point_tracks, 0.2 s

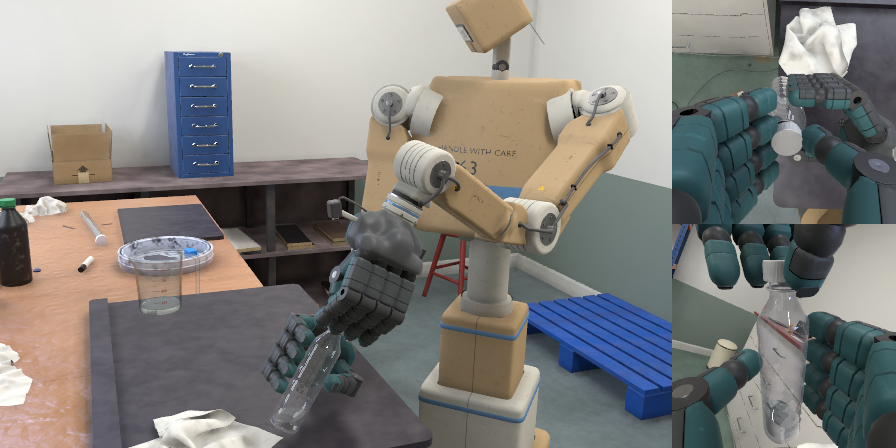R -38 233 1108, -7 2 -100, -87 -48 5, 42, tips 0 -36 180, 43 32 183, 14 32 183, -14 32 183, -43 32 183. L 12 146 1090, -47 88 5, -37 -25 89, 22, tips 0 31 180, 43 -17 183, 14 -17 183, -14 -17 183, -43 -17 183. Camera 660, 1 -97 -25
0: (318.5, 354.0, 1.227)
1: (328.5, 379.2, 1.106)
2: (294.3, 359.9, 1.109)
3: (0.000, -0.036, 0.180)
4: (0.043, 0.032, 0.183)
5: (0.014, 0.032, 0.183)
6: (-0.014, 0.032, 0.183)
7: (-0.043, 0.032, 0.183)
10: (378.9, 249.1, 1.085)
11: (337.6, 311.8, 1.109)
12: (347.8, 321.6, 1.072)
13: (0.000, 0.031, 0.180)
14: (0.043, -0.017, 0.183)
15: (0.014, -0.017, 0.183)
16: (-0.014, -0.017, 0.183)
17: (-0.043, -0.017, 0.183)

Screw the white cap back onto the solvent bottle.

0: (318.5, 354.0, 1.227)
1: (324.4, 376.9, 1.106)
2: (298.4, 362.2, 1.108)
3: (0.000, -0.024, 0.177)
4: (0.043, 0.025, 0.182)
5: (0.014, 0.026, 0.182)
6: (-0.014, 0.026, 0.182)
7: (-0.043, 0.026, 0.182)
10: (379.1, 250.1, 1.085)
11: (342.3, 315.7, 1.104)
12: (342.5, 318.9, 1.078)
13: (0.000, 0.018, 0.176)
14: (0.043, -0.011, 0.182)
15: (0.014, -0.010, 0.181)
16: (-0.014, -0.010, 0.181)
17: (-0.043, -0.011, 0.182)
